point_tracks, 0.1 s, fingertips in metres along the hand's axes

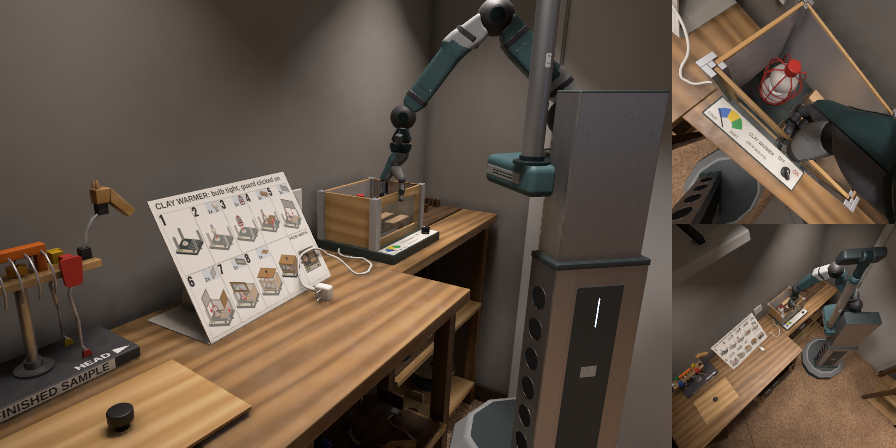R 204 -80 1478, 46 88 -8, -71 42 57, 0, tips 19 57 118, 23 69 101, 5 72 107. Base. Camera 471, 0 -96 -27
0: (384.2, 161.4, 1.488)
1: (405.5, 194.9, 1.472)
2: (400.3, 197.9, 1.483)
3 thumb: (0.019, 0.057, 0.118)
4 index: (0.023, 0.069, 0.101)
5 middle: (0.005, 0.072, 0.107)
base: (0.000, 0.000, 0.000)

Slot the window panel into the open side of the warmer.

0: (384.2, 161.5, 1.488)
1: (406.5, 194.4, 1.470)
2: (399.3, 198.5, 1.485)
3 thumb: (0.020, 0.043, 0.122)
4 index: (0.023, 0.067, 0.101)
5 middle: (0.005, 0.070, 0.107)
